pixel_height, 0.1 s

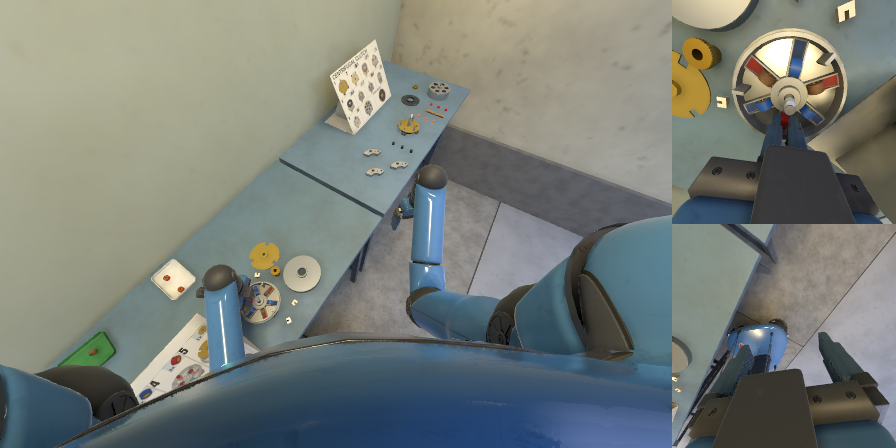R 246 716 425, 0 100 0, 99 0 17, 94. L -295 833 198, 0 100 1, -7 1 -100, 11. Base. Camera 895, 0 86 51, 100 0 0

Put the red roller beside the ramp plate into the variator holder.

R408222179 L246299061500500500510 B500500500
